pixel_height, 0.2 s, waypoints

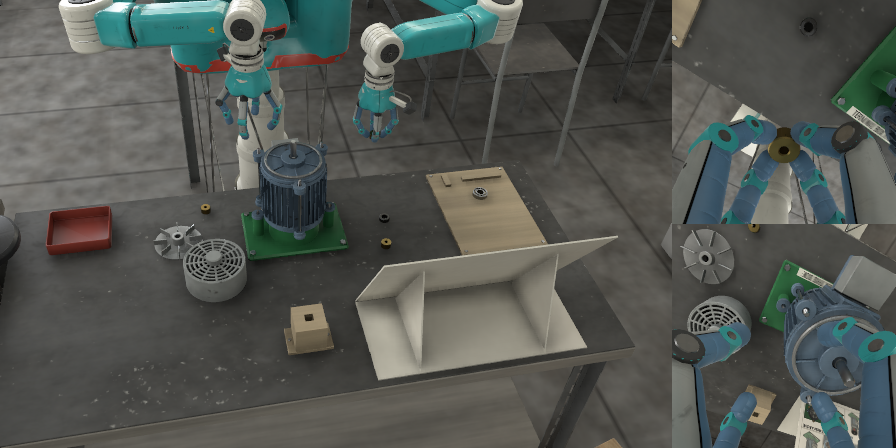R -138 817 1152, -1 100 0, 99 1 -14, 66, tips 0 -40 123, 39 0 123, 0 40 123, -40 0 123. L 117 931 1284, 0 100 0, 4 0 -100, 17, tips 0 16 123, 16 0 123, 0 -15 123, -15 0 123. Base. Camera 1118, 2 69 73, 100 -4 0

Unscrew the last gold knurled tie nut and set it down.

R274121299500494500501t500500500i500500500m500500500r500500500 L372151133500520500485t500492497i493498497m501509496r507498497
